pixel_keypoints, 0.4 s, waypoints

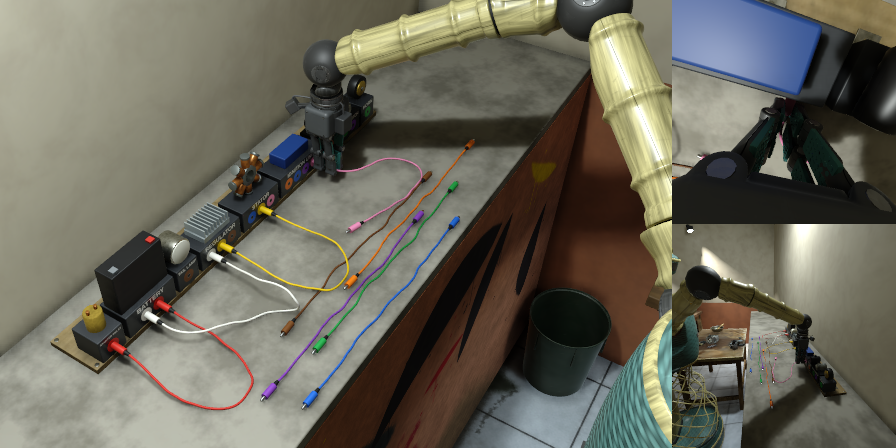R -16 -128 1607, 1 74 67, 55 -56 62, 10. Base. Camera 2053, 0 -74 -67

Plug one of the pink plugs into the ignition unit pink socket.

R492335498486415497497399501 B501500502
